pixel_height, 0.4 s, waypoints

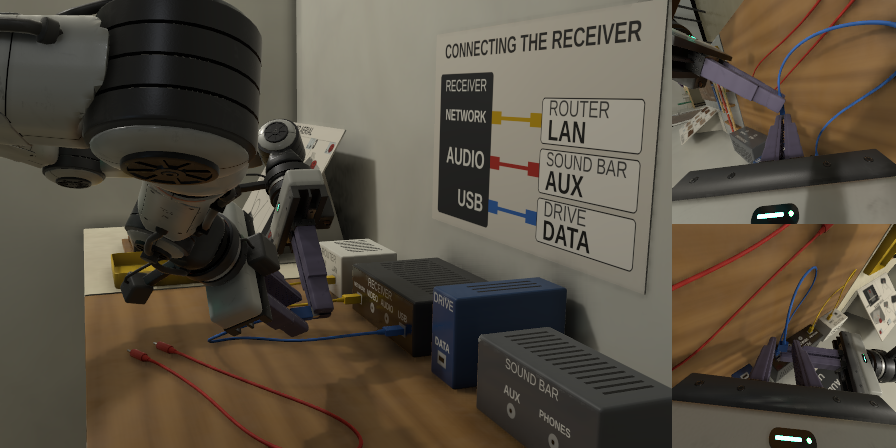R -52 258 843, 39 57 73, -23 -71 67, 30. L -18 257 867, 23 70 -67, -23 71 67, 3. Camera 338, 0 18 98, 100 0 0

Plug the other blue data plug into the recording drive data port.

R293312077500500499470 L320304081500500500497
